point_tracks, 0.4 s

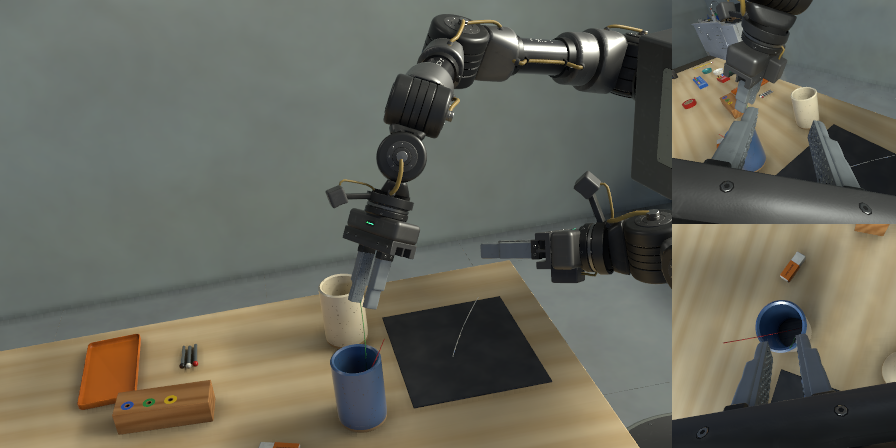R 40 106 1135, -25 97 5, -59 -20 79, 25. L 225 35 1081, -82 4 57, 57 -4 82, 50. Camera 812, -12 -88 -46
0: (384.2, 216.2, 1.128)
1: (372.4, 300.3, 1.117)
2: (353.6, 292.0, 1.152)
10: (584.8, 246.6, 1.013)
11: (507.6, 246.6, 1.110)
12: (487.4, 249.9, 1.053)

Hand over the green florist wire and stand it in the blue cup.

0: (406.4, 172.5, 1.145)
1: (398.9, 256.3, 1.128)
2: (372.7, 246.9, 1.176)
10: (584.9, 246.2, 1.013)
11: (507.8, 246.3, 1.110)
12: (487.6, 249.6, 1.053)
